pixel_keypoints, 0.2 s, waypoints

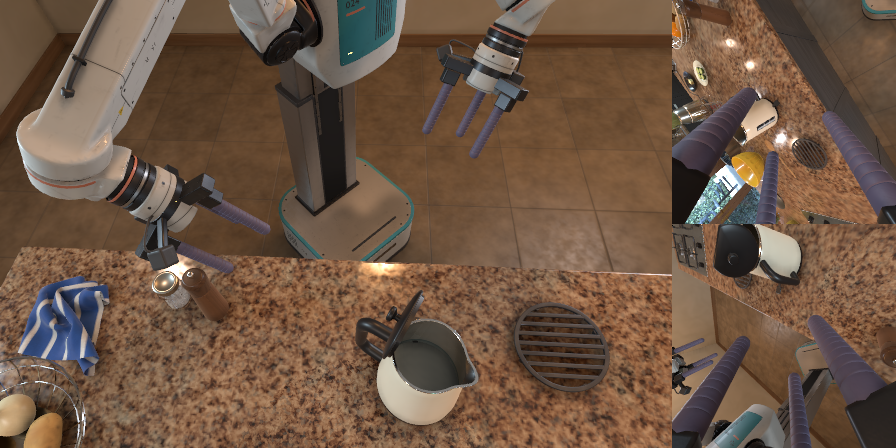R -141 19 641, 64 41 65, -42 89 -14, 80. L 214 -157 780, -32 79 52, 45 -36 82, 90. Camera 896, -5 -54 -84

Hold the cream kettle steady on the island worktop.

R337495517424491500404580503 L639305533609393514602405510
